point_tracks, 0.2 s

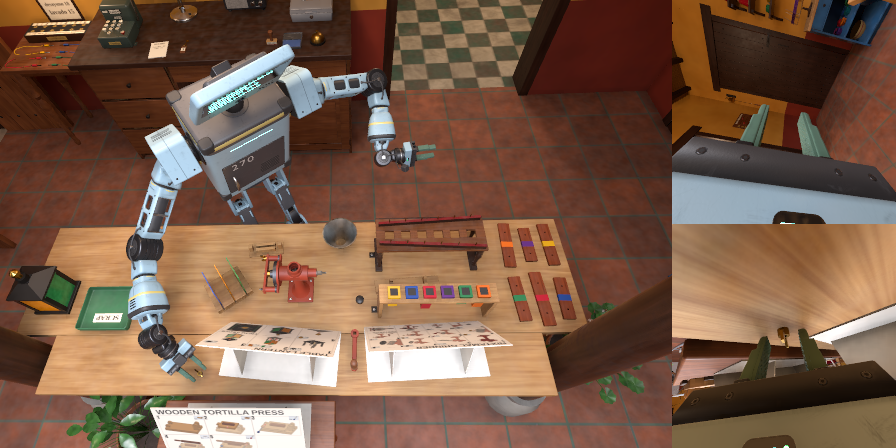R -489 525 1387, 58 72 38, 62 -69 38, 40. L 401 -304 1643, 99 -14 0, 7 50 86, 42. Base. Camera 1454, -5 -51 -86
0: (171.5, 351.4, 1.342)
1: (190.2, 378.8, 1.376)
2: (202.9, 364.6, 1.399)
10: (402.4, 154.5, 1.643)
11: (429.8, 155.1, 1.670)
12: (431.8, 145.4, 1.617)
base: (0.000, 0.000, 0.000)

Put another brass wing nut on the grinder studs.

0: (172.4, 351.8, 1.345)
1: (191.0, 379.2, 1.379)
2: (203.6, 365.1, 1.402)
10: (402.5, 154.5, 1.643)
11: (429.9, 155.1, 1.670)
12: (431.9, 145.5, 1.617)
